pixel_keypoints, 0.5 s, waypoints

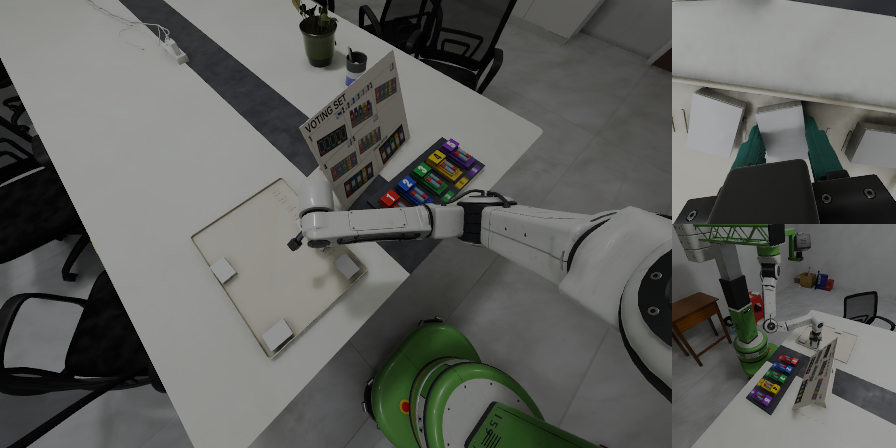R -43 44 682, 0 42 91, 87 45 -21, 45. Base. Head -42 65. Camera 658, 0 -42 -91

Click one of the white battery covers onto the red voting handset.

R485484446480507453495517457 B500500500 E500499
